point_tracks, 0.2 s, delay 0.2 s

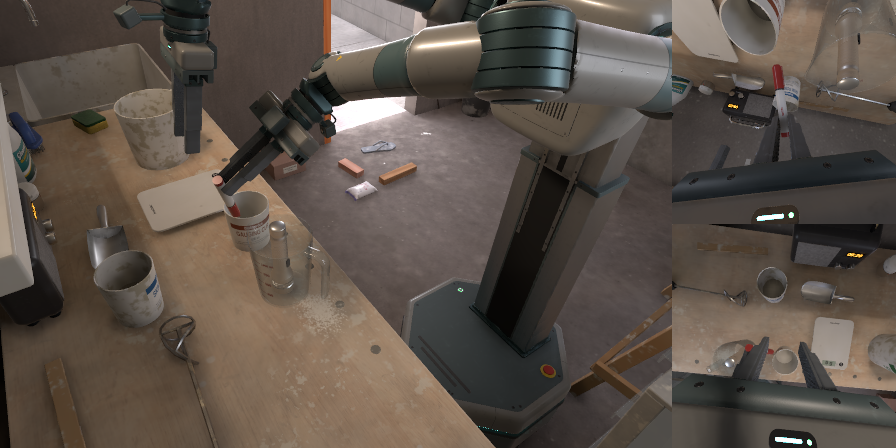R -257 -149 789, -17 81 57, -50 -57 66, 55. L -192 -71 805, -74 66 13, 59 72 -35, 15. Camera 1584, 1 -76 -65
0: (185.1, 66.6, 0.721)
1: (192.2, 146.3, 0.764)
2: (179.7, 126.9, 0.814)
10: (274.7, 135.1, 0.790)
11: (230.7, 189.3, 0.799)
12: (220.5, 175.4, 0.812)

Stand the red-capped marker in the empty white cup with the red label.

0: (185.2, 66.7, 0.721)
1: (192.2, 146.4, 0.764)
2: (179.8, 126.9, 0.814)
10: (291.1, 119.8, 0.849)
11: (238.1, 157.6, 0.849)
12: (235.3, 151.2, 0.861)
